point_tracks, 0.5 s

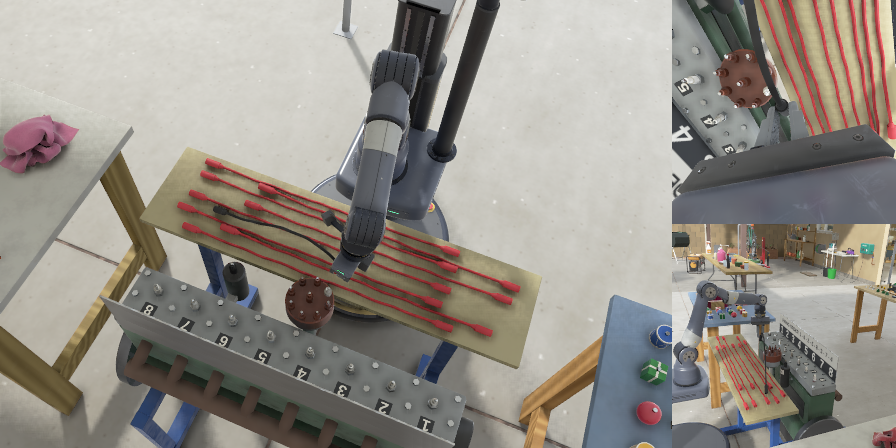R 19 104 1392, -17 43 89, 48 -75 45, 17. Base. Camera 1419, 4 -50 -87
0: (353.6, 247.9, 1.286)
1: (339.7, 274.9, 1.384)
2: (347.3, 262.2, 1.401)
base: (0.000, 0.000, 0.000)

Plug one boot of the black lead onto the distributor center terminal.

0: (346.6, 272.3, 1.273)
1: (318.4, 282.4, 1.372)
2: (323.1, 275.5, 1.381)
